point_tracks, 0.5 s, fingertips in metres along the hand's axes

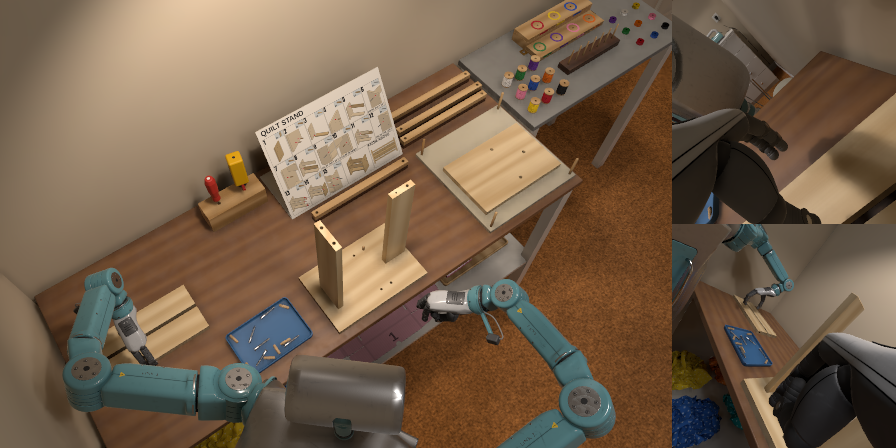R 219 226 1473, -32 48 82, -91 -39 -13, 0, tips 21 44 81, 17 48 124, 6 44 74. L -502 324 1578, 2 51 86, -58 -70 43, 77, tips 15 -1 124, 21 -93 125, 4 -93 125. Base. Camera 2397, -2 -51 -86
0: (449.1, 297.7, 1.375)
1: (429.3, 318.1, 1.474)
2: (421.9, 315.1, 1.472)
3 thumb: (0.021, 0.044, 0.081)
4 index: (0.017, 0.048, 0.124)
5 middle: (0.006, 0.044, 0.074)
10: (126.1, 331.9, 1.475)
11: (132.5, 333.9, 1.599)
12: (149.0, 363.3, 1.558)
13 thumb: (0.015, -0.001, 0.124)
14 index: (0.021, -0.093, 0.125)
15 middle: (0.004, -0.093, 0.125)
base: (0.000, 0.000, 0.000)

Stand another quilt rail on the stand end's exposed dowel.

3 thumb: (0.022, 0.045, 0.081)
4 index: (0.017, 0.047, 0.124)
5 middle: (0.006, 0.043, 0.075)
10: (130.0, 333.4, 1.500)
11: (136.1, 335.1, 1.624)
12: (152.2, 364.3, 1.583)
13 thumb: (0.016, -0.001, 0.124)
